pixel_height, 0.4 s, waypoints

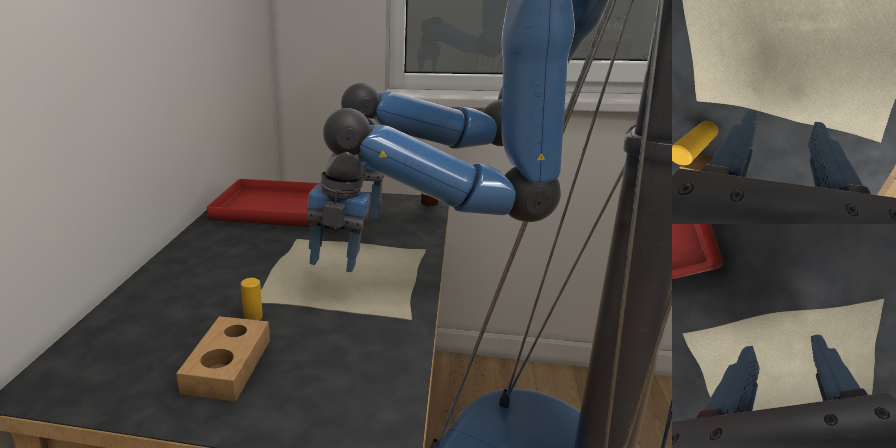R 44 444 1132, 0 100 0, 97 0 -23, 55. L -13 444 904, -12 99 0, 97 11 -24, 54. Base. Camera 531, -1 39 92, 100 2 0

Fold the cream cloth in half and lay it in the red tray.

R359228045500503500500 L333281043500504492500 B500500500
